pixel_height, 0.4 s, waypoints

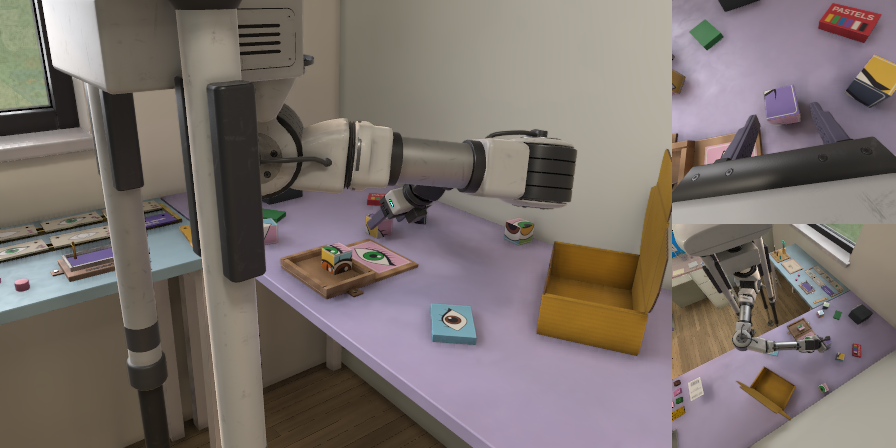R 118 478 1203, -42 70 58, 81 0 59, 71. Base. Camera 521, 0 38 93, 100 -1 0

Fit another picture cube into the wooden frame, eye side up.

R382222030499500500486 B499500500
